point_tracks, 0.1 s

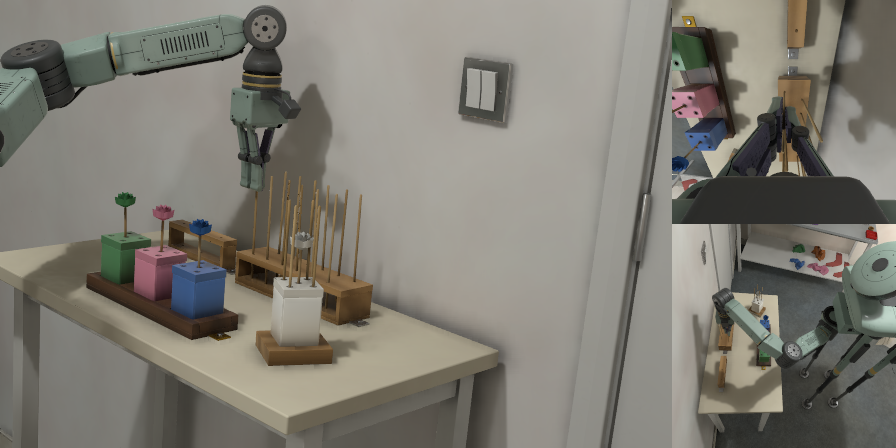R -132 -74 1715, -8 97 24, 71 -11 69, 2. Base. Camera 520, 8 -97 -23
0: (259.3, 105.1, 1.686)
1: (249.2, 178.4, 1.707)
2: (259.7, 177.4, 1.723)
base: (0.000, 0.000, 0.000)

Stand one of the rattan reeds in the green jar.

0: (260.3, 88.3, 1.680)
1: (250.8, 162.1, 1.701)
2: (260.2, 161.3, 1.715)
